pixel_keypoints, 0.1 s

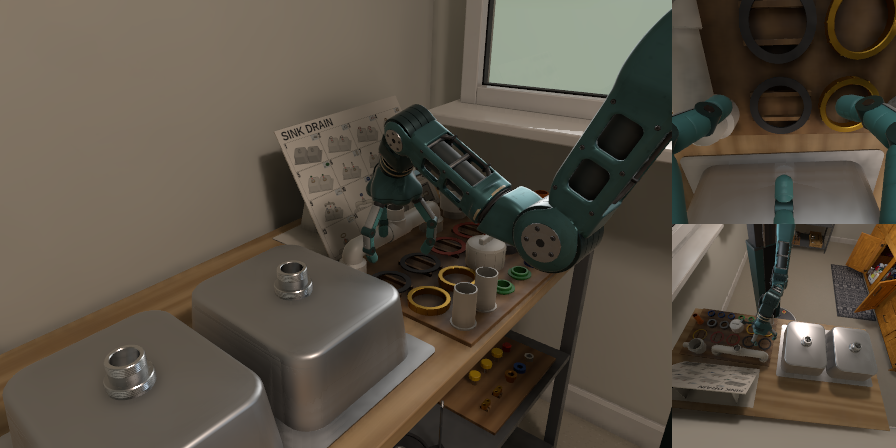R 107 36 973, 4 90 43, 25 41 -88, 98, tips 0 -57 153, 50 29 153, -50 29 153. Base. Camera 553, -4 -90 -43

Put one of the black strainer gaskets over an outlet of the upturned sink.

R557451508546519510568564506t500500500i500500500m500500500 B500500500
